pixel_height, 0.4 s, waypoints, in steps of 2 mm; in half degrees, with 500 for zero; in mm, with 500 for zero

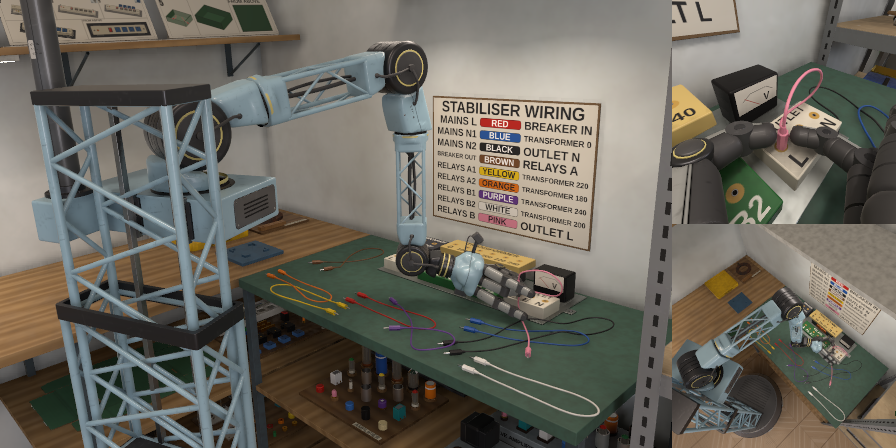R 428 611 1420, 95 28 -14, -15 0 -99, 13, tips 0 -20 157, 30 118 163, 0 16 159, -30 113 167. Camera 1505, -1 29 96, 100 5 0

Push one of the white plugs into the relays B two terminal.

R512281452500500500513t500495500i500507494m500507502r500513490
